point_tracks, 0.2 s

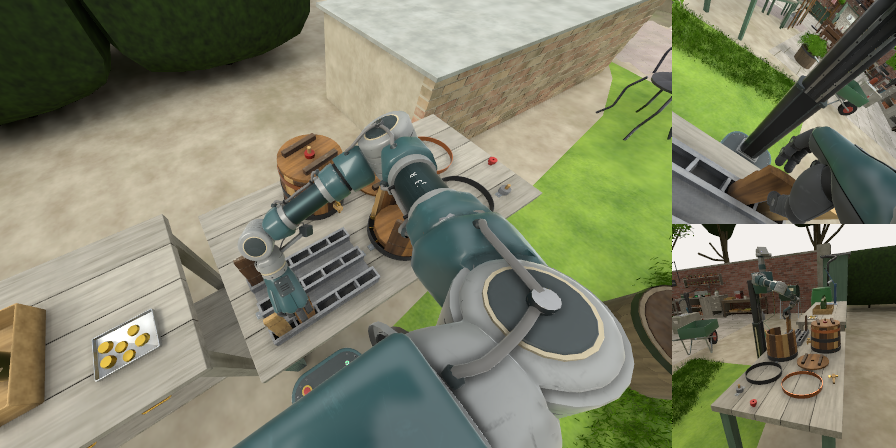R -94 203 626, 0 53 85, 52 72 -45, 31, tips 15 24 125, 24 70 126, 6 70 126, -10 40 66, -22 39 60. Base. Head -31 58. Camera 836, 0 -53 -85
0: (291.5, 287.1, 0.524)
1: (294.4, 292.6, 0.638)
2: (303.4, 309.7, 0.614)
3: (0.015, 0.024, 0.125)
4: (0.024, 0.070, 0.126)
5: (0.006, 0.070, 0.126)
6: (-0.010, 0.040, 0.066)
7: (-0.022, 0.039, 0.060)
base: (0.000, 0.000, 0.000)
head: (-0.548, 1.008)

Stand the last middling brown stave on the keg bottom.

0: (291.9, 286.6, 0.526)
1: (294.7, 292.2, 0.639)
2: (303.6, 309.2, 0.616)
3: (0.015, 0.023, 0.125)
5: (0.006, 0.069, 0.125)
7: (-0.021, 0.039, 0.059)
